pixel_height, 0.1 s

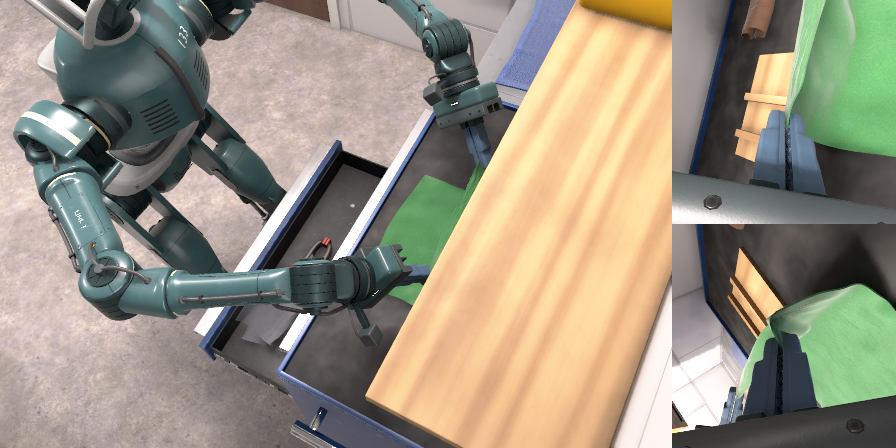R 25 927 441, 72 61 32, -60 79 -17, 2. L 145 912 638, 26 60 -76, -61 71 35, 2. Base. Camera 1417, -10 86 50, 99 12 0

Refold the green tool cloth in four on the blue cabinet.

R409268490494494502498 L474157504502500501499 B500500500
